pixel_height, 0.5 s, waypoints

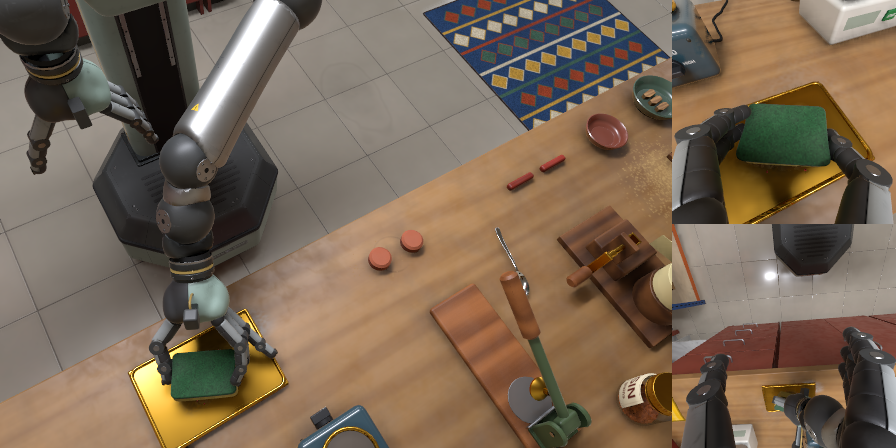R -263 637 441, 0 100 0, 85 0 53, 126, tips 0 -75 145, 23 74 147, 0 74 147, -23 74 147. L -99 814 174, 13 65 -75, -99 7 -11, 85, tips 0 54 145, 23 -45 147, 0 -49 147, -23 -98 133. Camera 849, 10 88 46, 99 -12 0

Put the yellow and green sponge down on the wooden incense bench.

R091142212 L199380029500500500484t500497500i500501500m500504500r500498498
